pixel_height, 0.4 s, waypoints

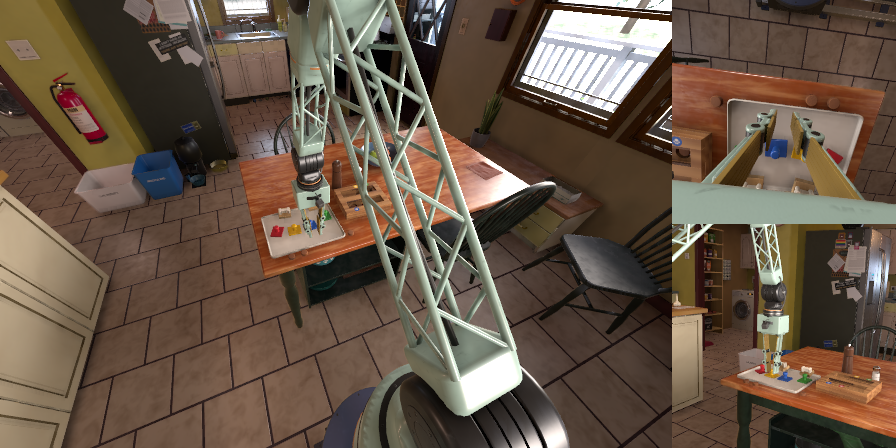R -89 749 701, 0 100 1, -93 1 -36, 29. Camera 838, 0 71 70, 100 0 0

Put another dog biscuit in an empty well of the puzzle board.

R303242068498499501500
